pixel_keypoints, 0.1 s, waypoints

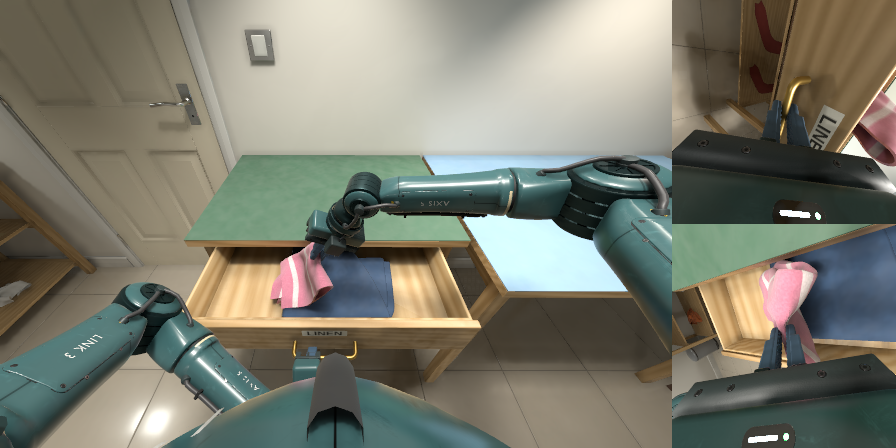R -42 70 539, -42 57 71, 91 26 33, 8. L -53 297 526, -1 -5 100, -1 -100 -5, 10. Base. Head 0 41. Camera 593, 0 -75 -66

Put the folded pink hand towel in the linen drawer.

R514511530485551526494554522 L470762495476693497477706496 B500500500
